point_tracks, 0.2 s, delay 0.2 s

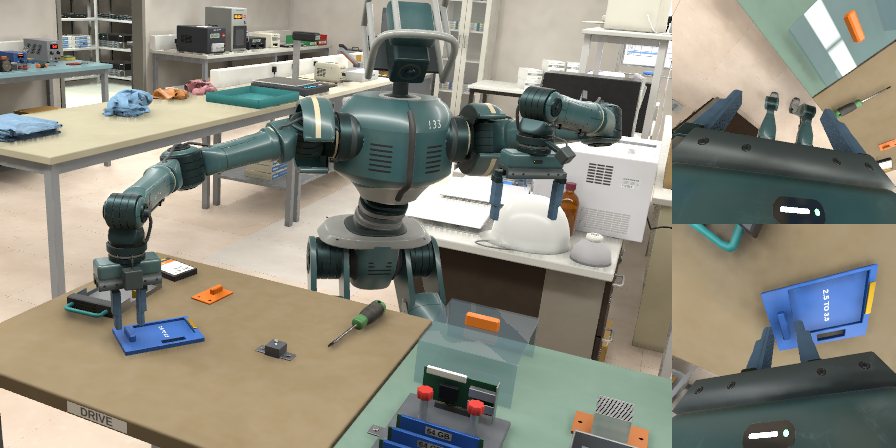R -379 176 1316, -6 95 30, 87 -10 48, 30. L 360 -21 1376, -6 95 31, -98 0 -22, 110. Base. Camera 640, 6 -95 -31
0: (126.3, 257.7, 1.279)
1: (114.4, 321.3, 1.304)
2: (142.0, 316.8, 1.328)
10: (532.2, 150.8, 1.339)
11: (491.4, 212.2, 1.362)
12: (553.8, 212.1, 1.390)
base: (0.000, 0.000, 0.000)

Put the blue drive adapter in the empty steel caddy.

0: (126.6, 269.0, 1.285)
1: (114.9, 332.1, 1.309)
2: (142.3, 327.4, 1.333)
10: (532.1, 150.8, 1.339)
11: (491.3, 212.2, 1.362)
12: (553.7, 212.1, 1.390)
